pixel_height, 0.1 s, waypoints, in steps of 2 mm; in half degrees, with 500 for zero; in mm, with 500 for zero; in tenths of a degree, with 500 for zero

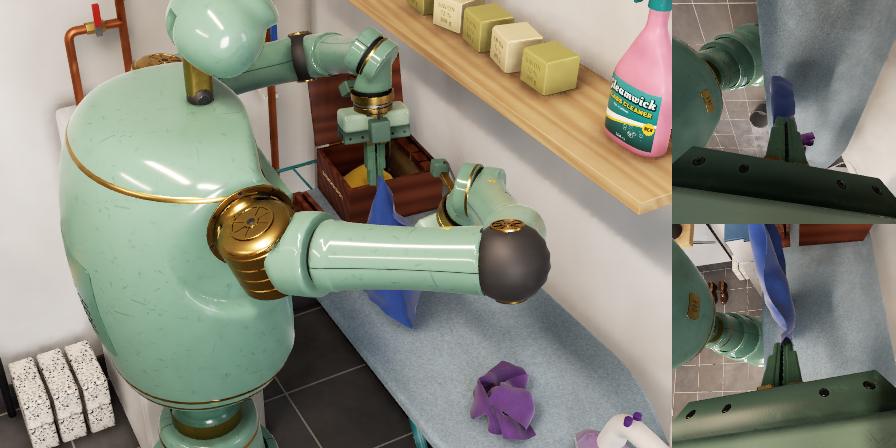R 136 932 1232, -29 85 44, 82 -1 57, 2. L 57 869 1363, 4 99 -16, 97 0 25, 2. Base. Camera 2016, -1 58 82, 100 1 0

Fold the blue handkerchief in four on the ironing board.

R423248552485508493498 L371179569498491499498
